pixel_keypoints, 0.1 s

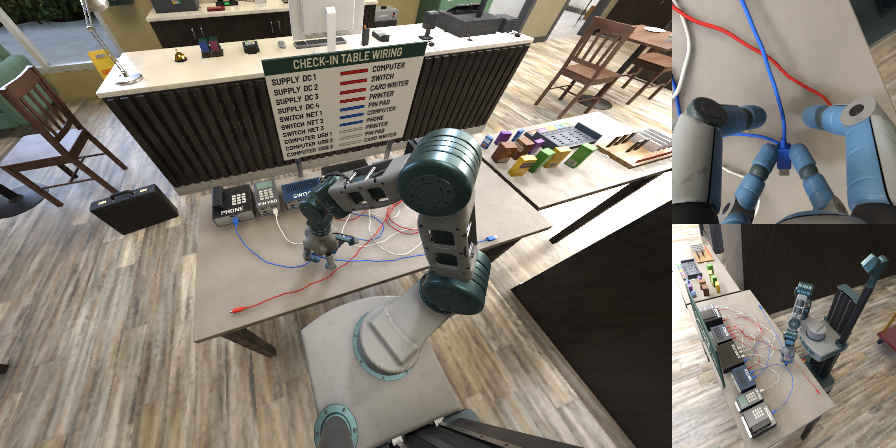R -44 106 749, -1 59 81, -88 38 -29, 39, tips 0 -37 157, 38 0 157, 0 21 159, -21 0 159. Base. Head -17 54. Camera 720, 0 -59 -81

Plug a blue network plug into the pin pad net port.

R467504525477532516464536530t500499500i500500500m500487494r513500494 B500500500 E500500
